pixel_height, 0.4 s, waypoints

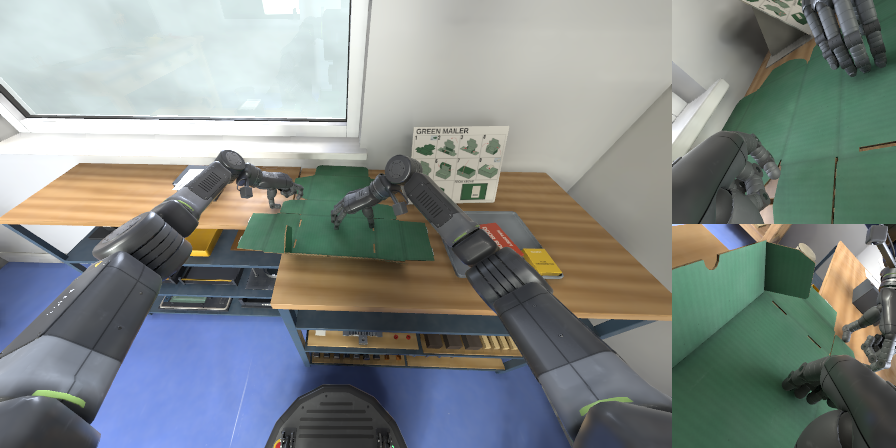R 54 504 459, -2 100 7, -100 -2 1, 93, tips 13 -8 124, 21 100 125, 3 100 124, -13 101 122, -28 100 105. L -158 510 567, 17 98 8, -88 19 -43, 36, tips 15 -12 112, 15 -82 114, 6 -43 74, -10 -40 66, -22 -39 59. Base. Head 0 42. Camera 518, 0 74 68, 100 0 0

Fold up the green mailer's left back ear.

R353228001499500499497t502502500i500500500m501499501r500500500 L290201015509500480501t501501501i500500500m500499500r500500500l500501500 B500500500
